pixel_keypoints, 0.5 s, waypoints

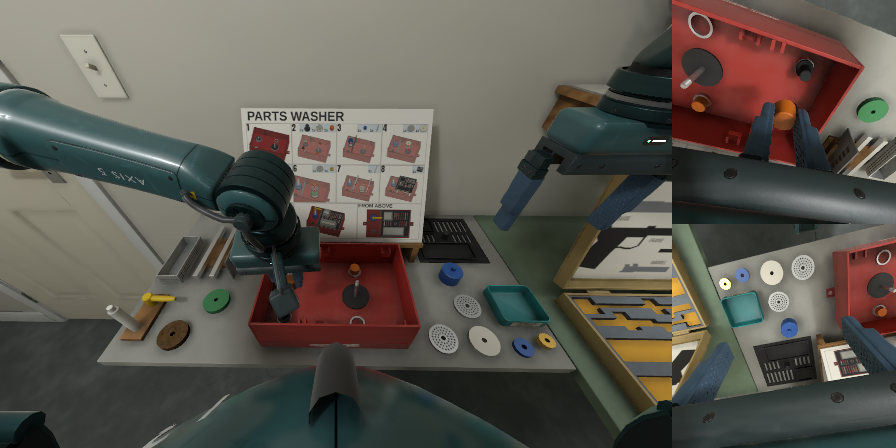R 269 -7 279, 0 74 67, -100 0 0, 110. L -80 96 386, -2 61 79, -100 4 -6, 21. Base. Head 0 42. Camera 478, 0 -74 -67

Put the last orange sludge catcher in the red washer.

R802335501767490501663489499 L519578540508623531519622528 B500500500
